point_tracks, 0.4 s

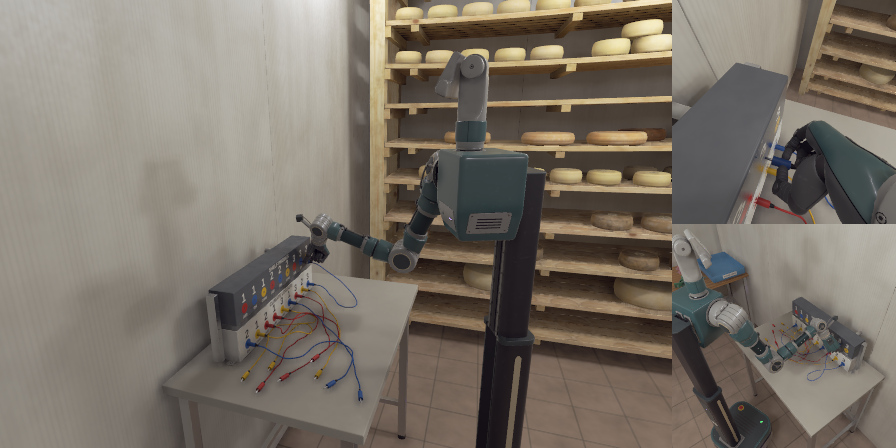R -117 164 1595, -46 86 21, 37 -2 93, 2, tips 18 34 106, 19 57 108, 6 44 65, -10 42 57, -22 41 52. Base. Camera 733, -2 -96 -27
0: (319.7, 238.1, 1.570)
1: (305.0, 263.7, 1.585)
2: (307.4, 263.0, 1.605)
3: (0.018, 0.034, 0.106)
4: (0.019, 0.057, 0.108)
5: (0.006, 0.044, 0.065)
6: (-0.010, 0.042, 0.057)
7: (-0.022, 0.041, 0.052)
base: (0.000, 0.000, 0.000)

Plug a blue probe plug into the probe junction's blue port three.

0: (319.0, 237.8, 1.571)
1: (304.5, 263.3, 1.587)
2: (306.6, 262.7, 1.605)
3: (0.020, 0.049, 0.098)
4: (0.021, 0.043, 0.100)
5: (0.006, 0.044, 0.064)
7: (-0.022, 0.042, 0.052)
